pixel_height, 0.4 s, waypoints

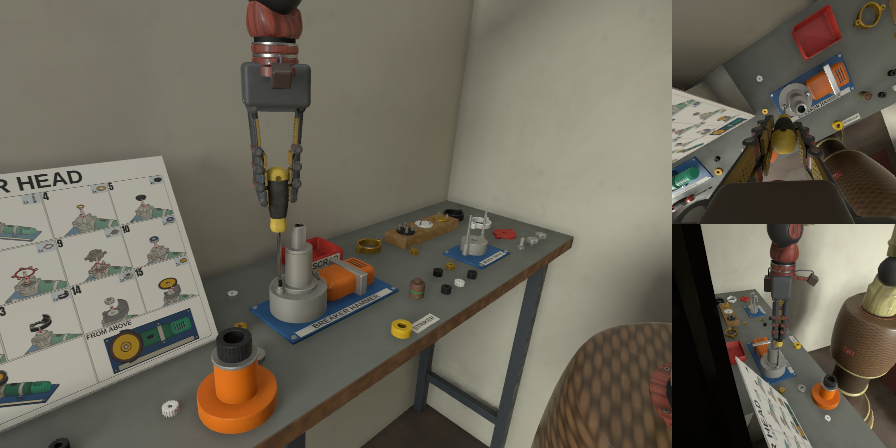R -83 181 612, 0 100 -1, 96 0 26, 31. Camera 411, 1 36 93, 100 -3 0

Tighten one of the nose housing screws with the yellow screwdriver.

R277189227500587500491
